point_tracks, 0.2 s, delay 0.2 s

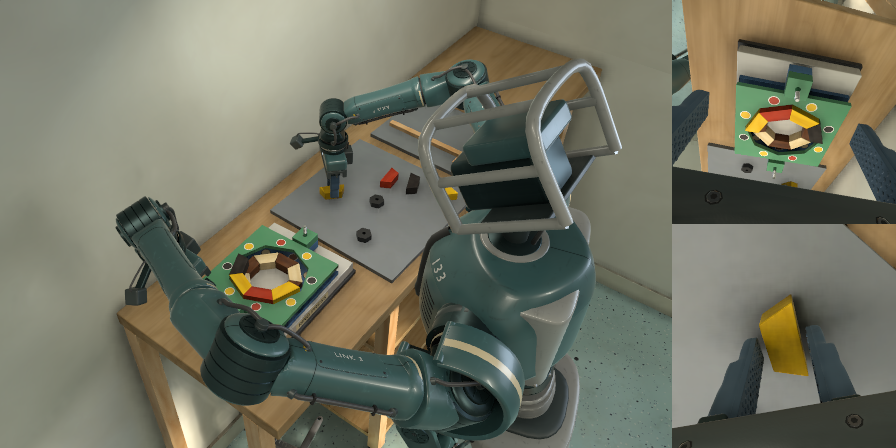R -7 -90 1663, -1 72 69, -17 -68 71, 35. L -240 108 1152, 17 53 83, -80 -42 43, 110. Base. Camera 1139, 0 -71 -70
0: (332.1, 146.6, 1.580)
1: (333.8, 193.3, 1.644)
2: (330.1, 178.8, 1.683)
10: (165.6, 252.4, 1.052)
11: (165.9, 269.7, 1.180)
12: (220.4, 305.6, 1.124)
base: (0.000, 0.000, 0.000)

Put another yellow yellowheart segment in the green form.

0: (332.0, 148.3, 1.584)
1: (332.7, 190.4, 1.659)
2: (331.2, 184.7, 1.674)
10: (165.6, 252.5, 1.052)
11: (166.0, 269.8, 1.180)
12: (220.5, 305.7, 1.124)
